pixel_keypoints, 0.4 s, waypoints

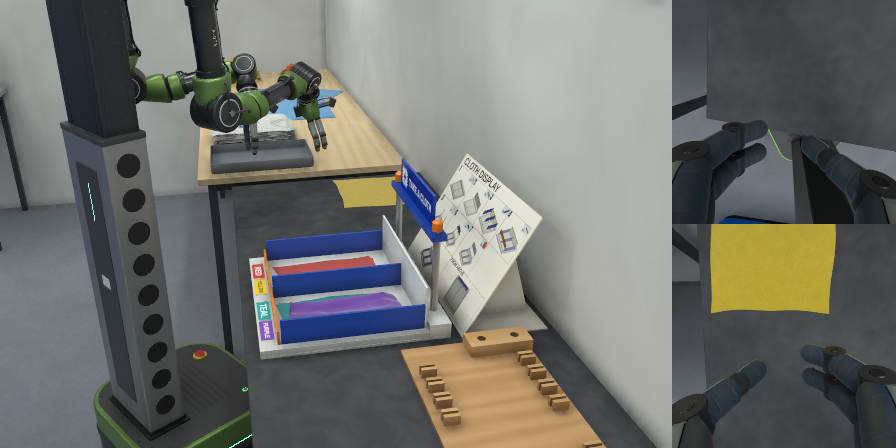R -54 -251 2062, 24 87 43, 25 38 -89, 30, tips 0 -24 145, 12 23 147, -12 23 146. L -255 -237 2039, 1 90 43, 26 41 -88, 30, tips 0 24 145, 12 -23 147, -12 -23 147. Base. Camera 795, -2 -91 -41

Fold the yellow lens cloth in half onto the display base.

R525295509527348509532356505t500499500i500502500m500502500 L464300508467362505465353509t500501500i500498500m500499500 B500500500
